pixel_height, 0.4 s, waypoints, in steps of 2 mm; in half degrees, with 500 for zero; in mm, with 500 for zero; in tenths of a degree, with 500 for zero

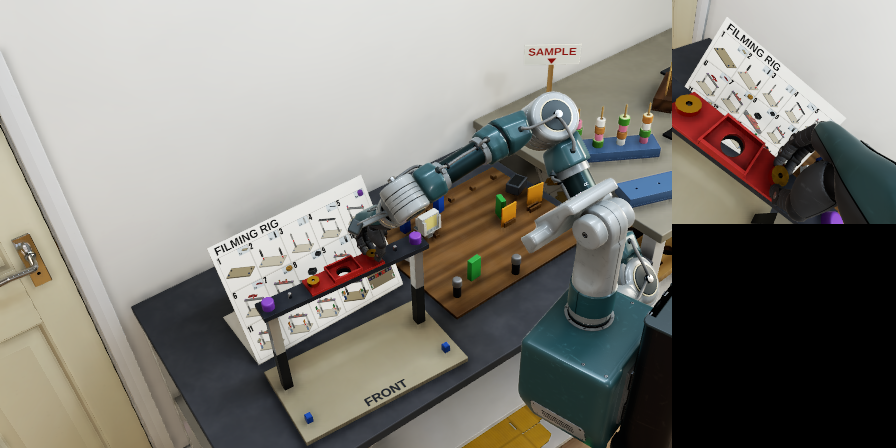R -35 1034 1140, 0 100 -1, -55 1 83, 18, tips 14 31 123, 23 64 125, 6 63 125, -10 41 57, -22 42 51. Base. Camera 2085, -7 64 77, 99 11 0

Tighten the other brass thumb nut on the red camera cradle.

R372251526501607499486t502514496i499493498m500494498r499501499l500500500 B501500500
